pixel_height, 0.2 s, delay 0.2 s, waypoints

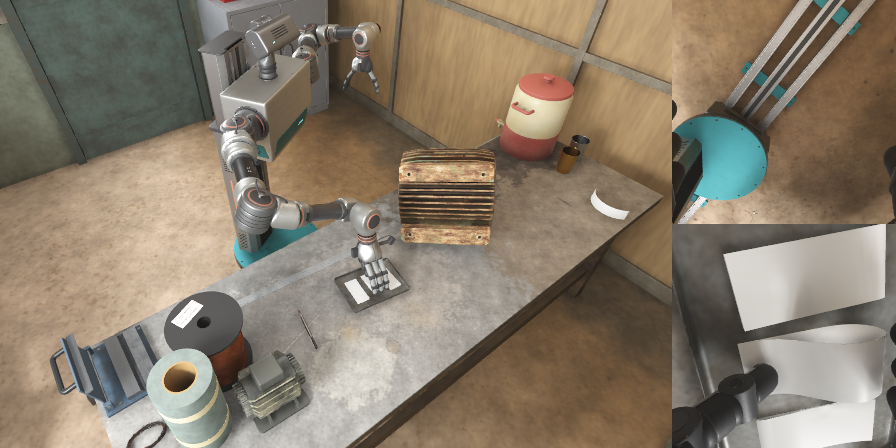R 112 1174 954, 9 98 -18, 44 -20 -88, 71, tips 0 -13 144, 23 73 147, 0 75 146, -23 75 146. L 116 995 1907, 0 100 0, 94 0 -33, 126, tips 0 74 145, 23 -73 147, 0 -73 147, -23 -73 147. Base. Camera 1198, 0 70 71, 100 0 0

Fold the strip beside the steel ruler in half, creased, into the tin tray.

R368274022482500490503t500498501i500504498m500501499r500502500 L360087202t500501500i500500500m500500500r500500500 B500500500
